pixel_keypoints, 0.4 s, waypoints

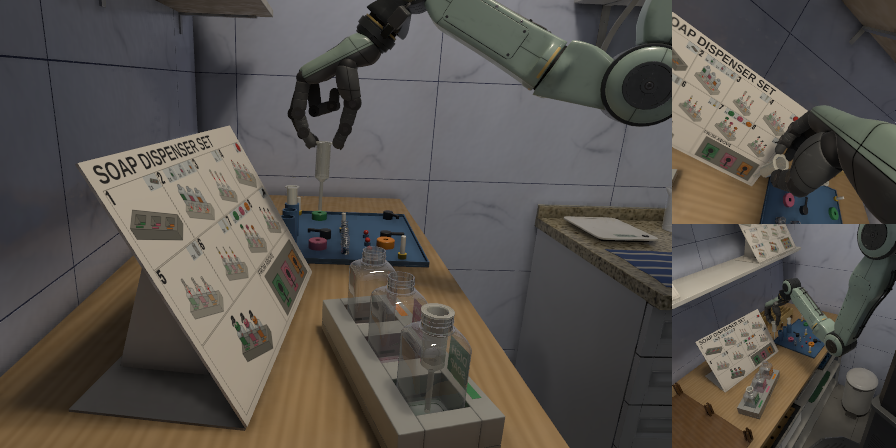R -18 -140 773, -4 96 29, -98 -10 17, 24, tips 19 34 149, 31 77 150, 9 78 150, -14 50 73. Base. Camera 341, 4 -96 -28

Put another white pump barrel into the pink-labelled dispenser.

R526229301532372312511370306t500506499i500498500m500497499r500500500 B500500500
